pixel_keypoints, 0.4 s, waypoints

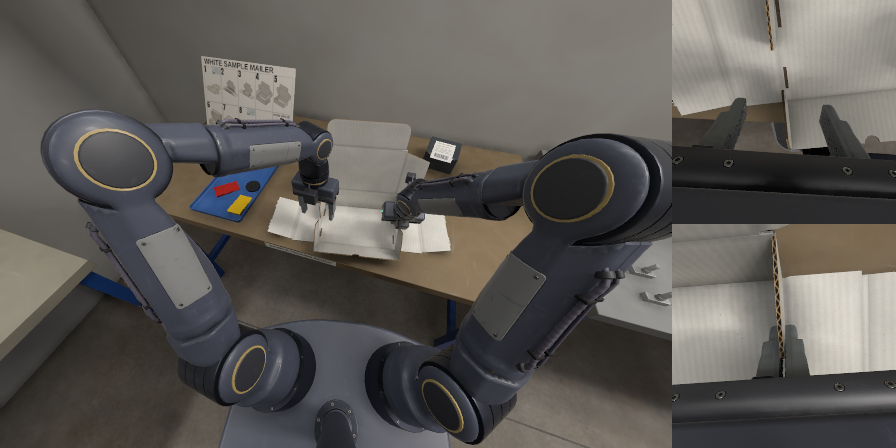R 193 -11 729, 4 22 98, 99 9 -6, 3. L -52 -35 645, -1 61 79, 95 26 -19, 72. Base. Head 6 54. Camera 613, 0 -58 -81

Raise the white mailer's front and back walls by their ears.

R566478508555494505559495506 L475434421487505410471458475 B500500500
